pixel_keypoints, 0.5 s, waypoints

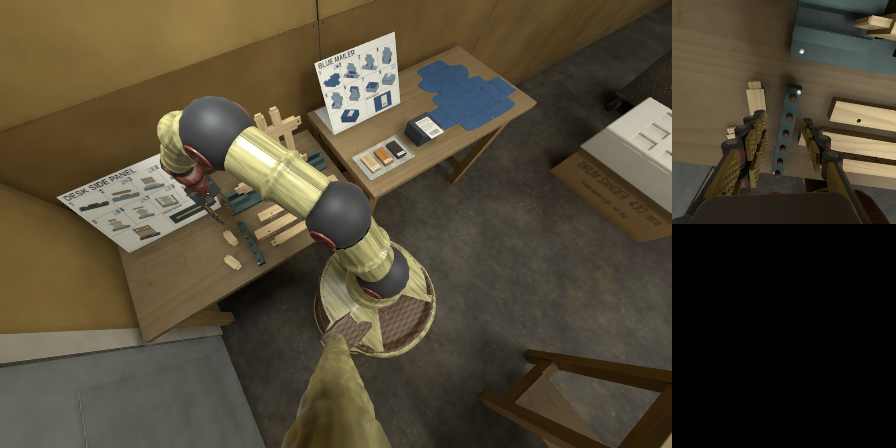R -441 -39 895, 9 51 85, 71 -63 30, 43. Base. Camera 954, 1 -39 -92

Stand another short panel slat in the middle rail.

R364478569379514548391500545 B500500500
